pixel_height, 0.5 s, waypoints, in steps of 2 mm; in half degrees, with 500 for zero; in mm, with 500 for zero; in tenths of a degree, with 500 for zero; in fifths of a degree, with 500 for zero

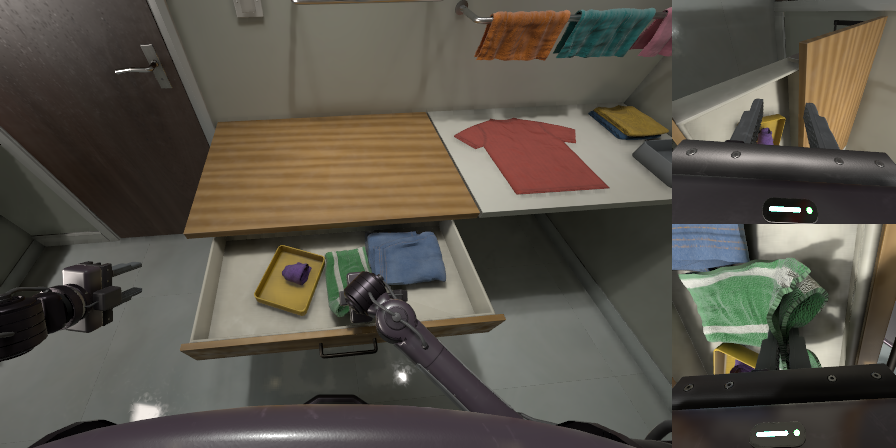R 52 700 290, -3 95 32, 8 33 -94, 9. L -425 527 264, 8 71 70, 8 -71 70, 45. Base. Head 0 52. Camera 1445, 0 79 61, 100 0 0

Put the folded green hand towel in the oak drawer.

R354304367498500500498 L132278459 B500500500 E500500
